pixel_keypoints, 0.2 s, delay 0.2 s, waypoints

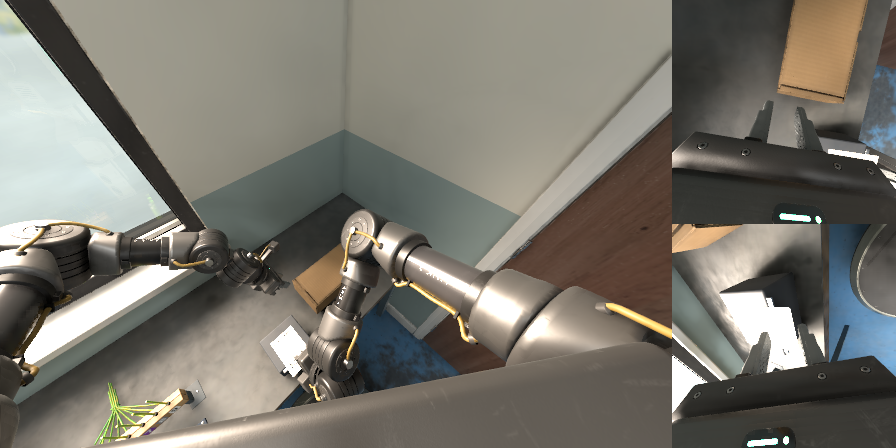R -93 384 627, -49 29 82, 56 83 5, 39. L -174 183 733, 31 37 87, 68 56 -48, 30. Base. Head -9 49. Camera 817, 0 -65 -76

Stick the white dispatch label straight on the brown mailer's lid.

R482716520458689518470714517 L424573500450590500442575500 B500500500 E496500
